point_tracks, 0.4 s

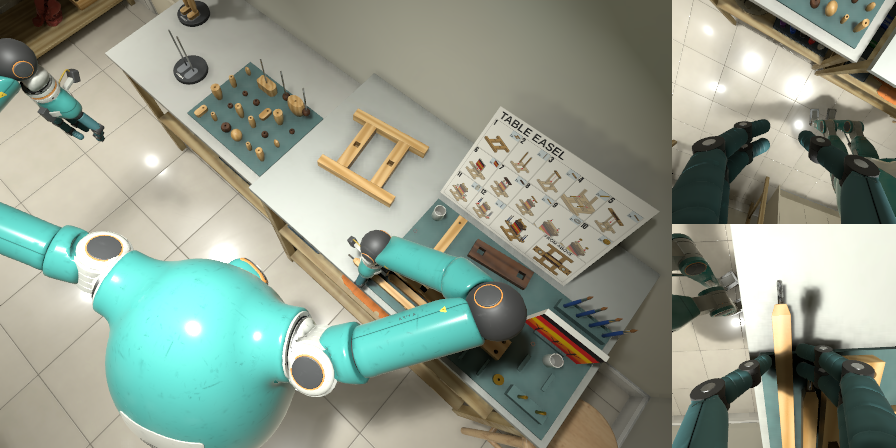R 95 132 1098, 3 36 93, 67 -70 25, 26, tips 0 -22 145, 12 21 146, -12 21 146. L -581 -213 951, 2 36 93, 95 30 -13, 30, tips 0 25 146, 12 -23 147, -12 -23 147. Base. Camera 1102, -2 -36 -93
0: (372.5, 259.6, 0.986)
1: (364.3, 277.7, 1.092)
2: (375.3, 265.5, 1.103)
3: (0.000, -0.022, 0.145)
4: (0.012, 0.021, 0.146)
5: (-0.012, 0.021, 0.146)
10: (54.4, 99.6, 0.839)
11: (97.7, 135.3, 0.948)
12: (79.2, 129.6, 0.954)
13: (0.000, 0.025, 0.146)
14: (0.012, -0.023, 0.147)
15: (-0.012, -0.023, 0.147)
base: (0.000, 0.000, 0.000)

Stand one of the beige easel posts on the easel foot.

0: (372.4, 259.8, 0.986)
1: (364.9, 277.1, 1.093)
2: (374.6, 266.3, 1.103)
3: (0.000, -0.019, 0.145)
4: (0.012, 0.018, 0.146)
5: (-0.012, 0.018, 0.146)
